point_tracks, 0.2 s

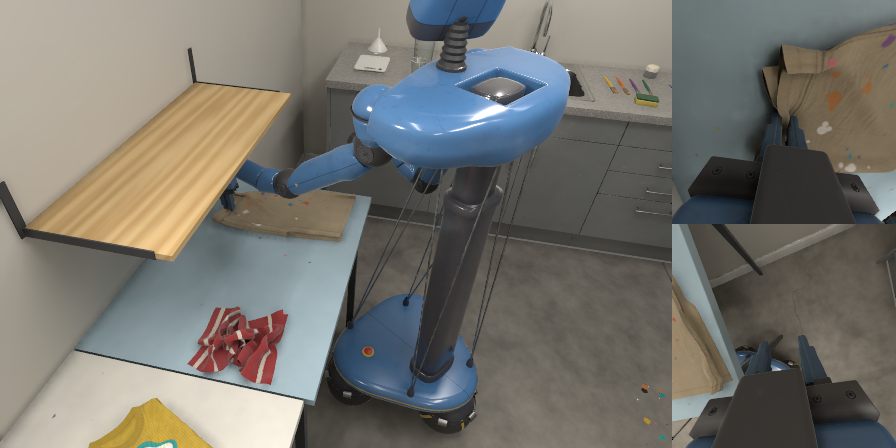R 57 -255 1946, -37 70 61, 34 -51 79, 40. L -396 -64 1769, 11 79 60, 97 5 -24, 12. Base. Camera 1851, 2 -78 -62
0: (360.9, 137.0, 1.873)
1: (346.7, 163.7, 1.922)
2: (351.4, 157.8, 1.970)
10: (220.3, 178.3, 1.697)
11: (232.5, 205.8, 1.765)
12: (224.7, 205.5, 1.773)
base: (0.000, 0.000, 0.000)

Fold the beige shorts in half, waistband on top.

0: (360.8, 137.0, 1.873)
1: (346.6, 163.8, 1.923)
2: (351.3, 157.8, 1.970)
10: (221.0, 178.9, 1.697)
11: (232.1, 206.4, 1.767)
12: (225.7, 206.1, 1.773)
